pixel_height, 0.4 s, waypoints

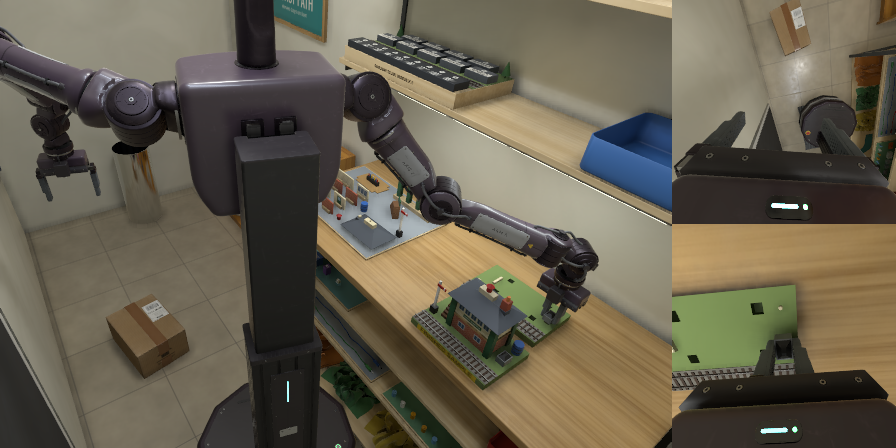R 616 894 850, 0 100 0, 59 0 -81, 23. L -690 733 1091, 0 100 0, 95 0 31, 110. Base. Camera 941, 3 59 81, 100 -5 0

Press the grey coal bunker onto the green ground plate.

R549316042500499499477 L073192208500500500500 B500500500
